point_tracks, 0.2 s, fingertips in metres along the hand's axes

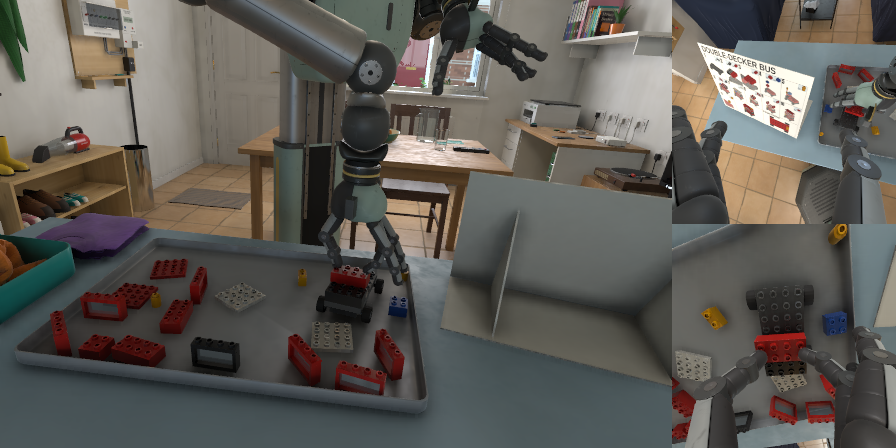R 31 66 687, -6 92 38, 95 17 -27, 36, tips 0 -29 145, 23 82 143, 0 24 146, -23 82 143. L 254 -255 704, 15 95 -27, -99 16 3, 126, tips 0 76 145, 23 -103 129, 0 -74 147, -23 -103 129. Base. Camera 410, 6 -92 -38
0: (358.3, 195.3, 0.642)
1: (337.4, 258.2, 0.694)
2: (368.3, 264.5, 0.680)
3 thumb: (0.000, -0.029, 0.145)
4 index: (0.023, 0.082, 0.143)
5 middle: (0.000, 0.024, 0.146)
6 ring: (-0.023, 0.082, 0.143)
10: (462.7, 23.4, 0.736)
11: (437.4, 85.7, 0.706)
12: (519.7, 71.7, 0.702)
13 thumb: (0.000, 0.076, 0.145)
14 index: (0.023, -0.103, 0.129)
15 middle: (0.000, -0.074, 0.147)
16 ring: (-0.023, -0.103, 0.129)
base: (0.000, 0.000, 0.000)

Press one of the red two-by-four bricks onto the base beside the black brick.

0: (358.2, 195.2, 0.641)
1: (341.4, 259.0, 0.692)
2: (364.1, 263.6, 0.681)
3 thumb: (0.000, -0.024, 0.144)
4 index: (0.023, 0.080, 0.144)
5 middle: (0.000, 0.018, 0.144)
6 ring: (-0.023, 0.080, 0.144)
10: (463.0, 23.6, 0.736)
11: (437.7, 85.9, 0.706)
12: (520.1, 72.0, 0.702)
14 index: (0.023, -0.102, 0.129)
16 ring: (-0.023, -0.102, 0.129)
